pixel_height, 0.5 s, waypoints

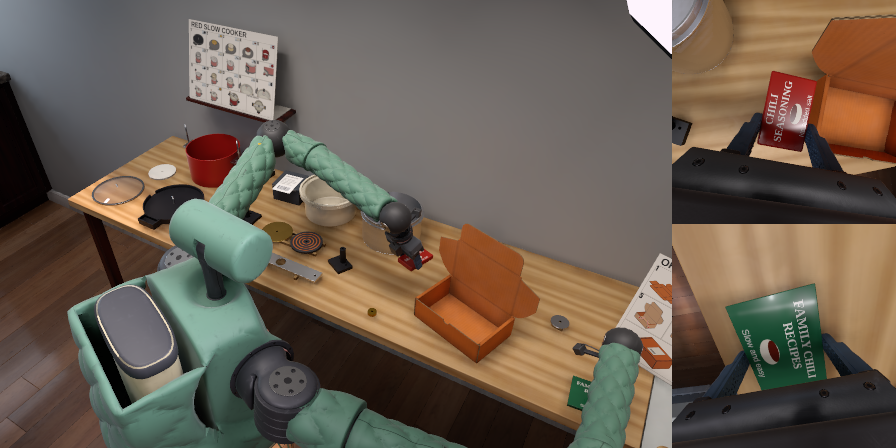R 659 1276 873, 0 100 0, 46 0 89, 99. L 200 1135 1272, 28 94 22, 61 1 -79, 59. Base. Camera 1289, -1 62 79, 100 2 0

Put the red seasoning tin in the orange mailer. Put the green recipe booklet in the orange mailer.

R598398012500500500490 L444286121500496499490 B500500500
